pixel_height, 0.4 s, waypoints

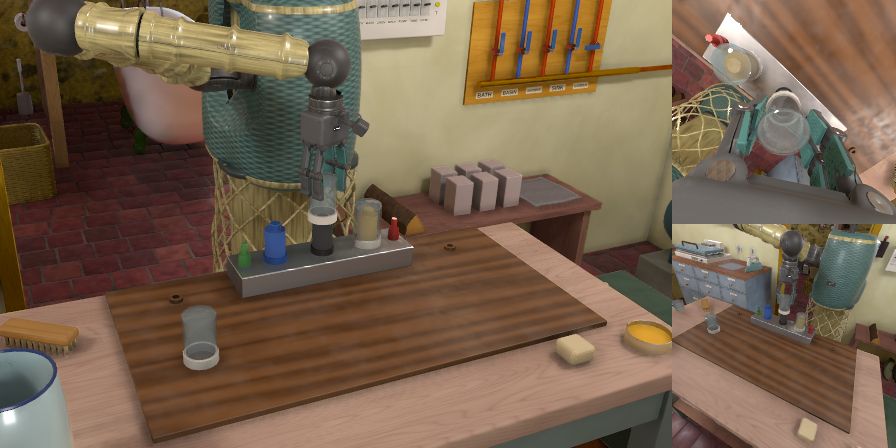R -8 532 1316, 0 100 0, -65 0 -76, 52. Camera 731, 1 42 91, 100 -3 0

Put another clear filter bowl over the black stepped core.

R322204157500500500490
